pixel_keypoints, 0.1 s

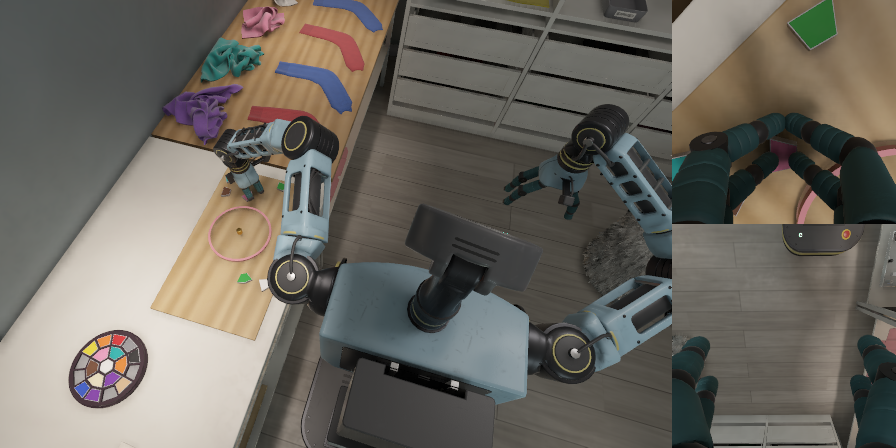R 452 -52 852, -2 51 86, -96 -25 12, 112, tips 19 -66 131, 19 66 131, -19 66 131, -19 -66 131. L -259 -102 1189, 7 45 89, 55 73 -41, 0, tips 19 7 129, 19 -6 129, -19 -12 130, -19 12 130. Base. Camera 1791, 2 -50 -86

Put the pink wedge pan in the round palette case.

R729413500731475500670453500 L405415500418453500415447500t500497499i500505498m500508497r500493497 B500500500
